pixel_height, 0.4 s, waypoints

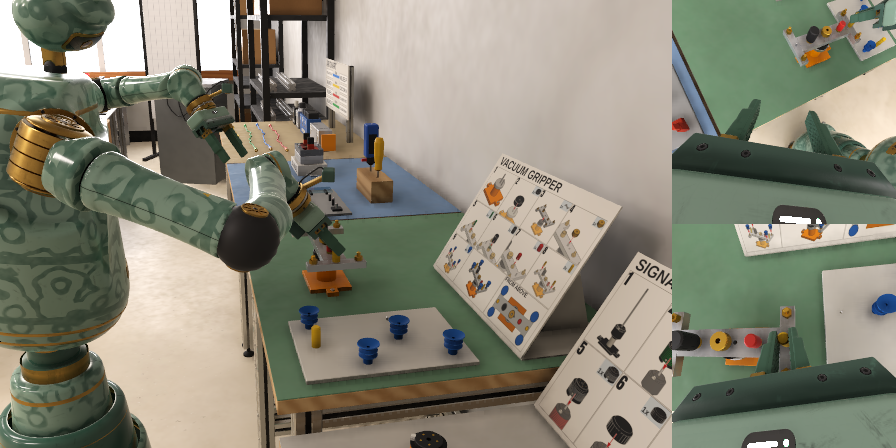R 1 433 1155, 59 76 25, 39 0 -92, 14. L -247 317 1480, 57 77 -28, -44 -1 -90, 64. Base. Camera 555, 0 32 95, 100 0 0

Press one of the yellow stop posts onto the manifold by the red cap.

R334248117500500500486 L232153238 B500500500
